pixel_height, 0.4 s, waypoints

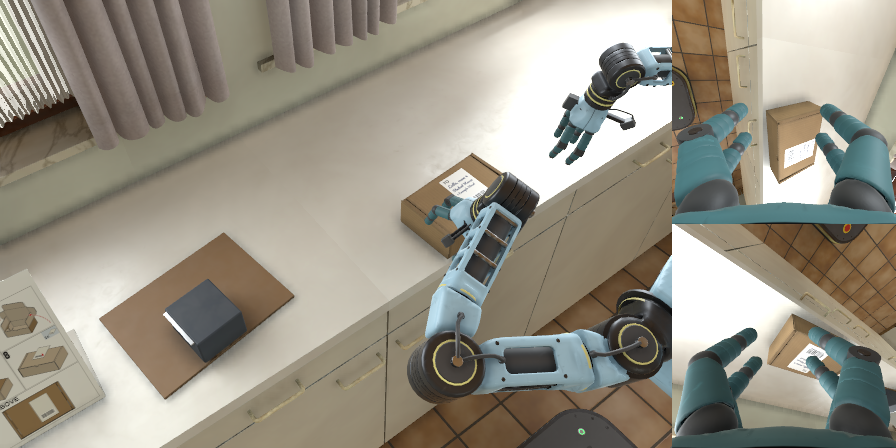R 452 919 993, -24 97 9, -36 0 -93, 53, tips 18 -36 131, 19 34 131, -19 34 132, -19 -34 131. L 178 929 762, -32 87 39, -55 -50 67, 75, tips 18 46 131, 19 -46 131, -19 -46 131, -19 45 131. Base. Camera 1119, -4 76 65, 100 5 0

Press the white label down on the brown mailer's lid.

R564145200500500500522t501489500i500512500m500512500r500489499 L450233190500500500501t500500500i500500500m500500500r500500500 B500500500
